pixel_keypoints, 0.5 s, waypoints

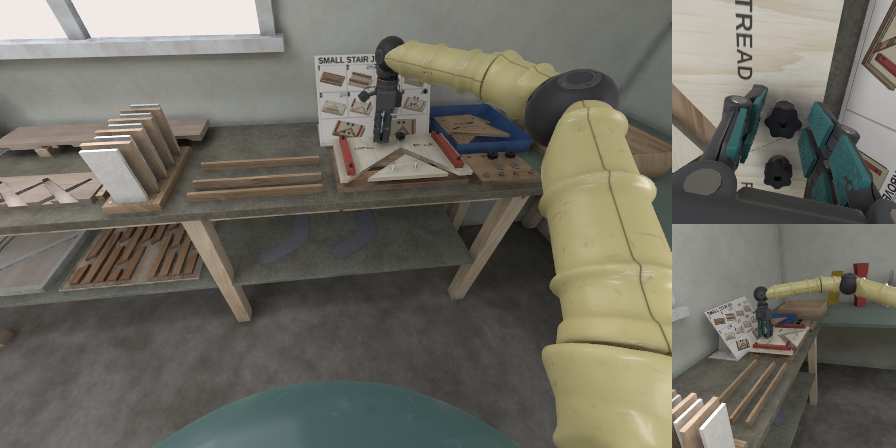R 153 -308 906, 0 71 71, 10 -70 70, 44. Base. Head -2 45. Camera 494, 0 -71 -71

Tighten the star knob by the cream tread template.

R548308500552367510536360490 B500500500
